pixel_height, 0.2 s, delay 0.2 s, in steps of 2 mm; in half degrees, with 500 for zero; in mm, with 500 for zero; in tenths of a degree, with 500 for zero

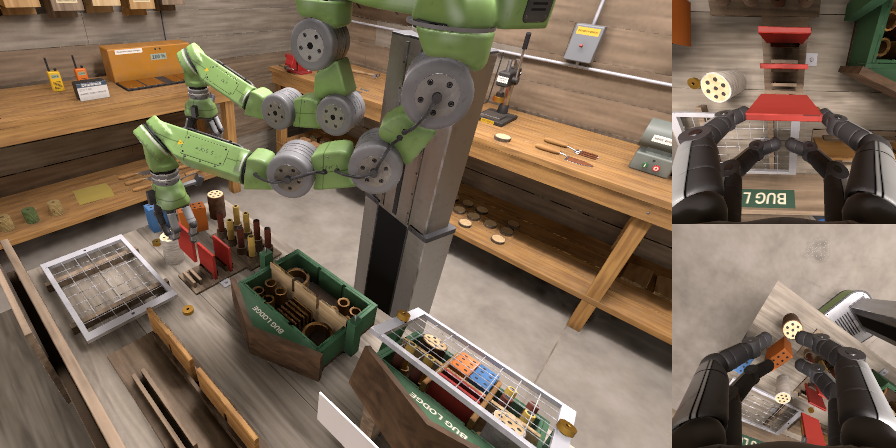R -388 518 1154, 1 100 0, 99 -1 -13, 25, tips 18 -21 146, 18 21 147, -18 21 147, -18 -20 147. L -362 592 768, -1 100 0, 72 1 -69, 74, tips 18 45 146, 18 -45 147, -18 -11 141, -18 10 141. Base. Camera 1581, 4 57 82, 100 -7 0

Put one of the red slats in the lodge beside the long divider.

R205142531500500500501t500500500i500500500m500500500r500500500 L200226515500500499485t500476496i500534494m500500500r500500500 B500500500
